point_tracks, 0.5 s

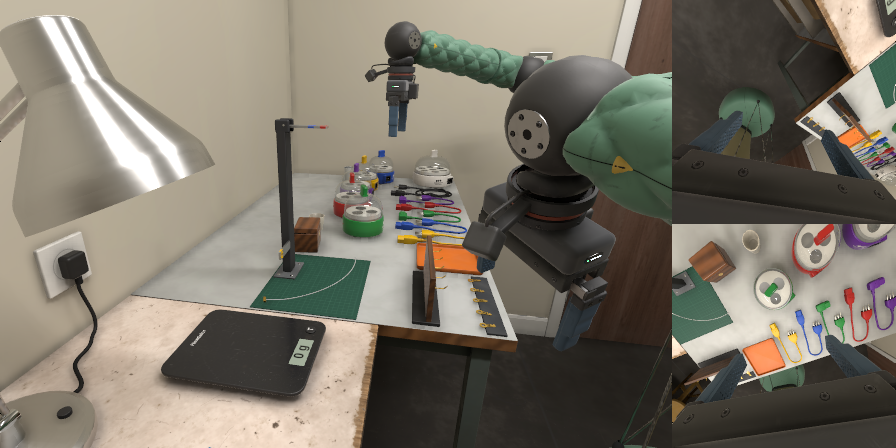R 162 -249 989, 0 94 35, 34 -33 88, 110. L 207 80 417, 14 77 62, -35 -55 76, 110. Camera 1171, 0 -94 -35
0: (399.5, 79.5, 0.946)
1: (391.5, 131.2, 0.932)
2: (401.3, 125.7, 1.046)
10: (543.2, 208.6, 0.343)
11: (482.9, 258.5, 0.467)
12: (569.3, 340.6, 0.368)

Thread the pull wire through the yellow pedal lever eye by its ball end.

0: (399.6, 79.4, 0.946)
1: (391.5, 131.0, 0.931)
2: (401.3, 125.6, 1.046)
10: (530.9, 186.4, 0.401)
11: (482.7, 238.8, 0.523)
12: (555.4, 303.9, 0.421)
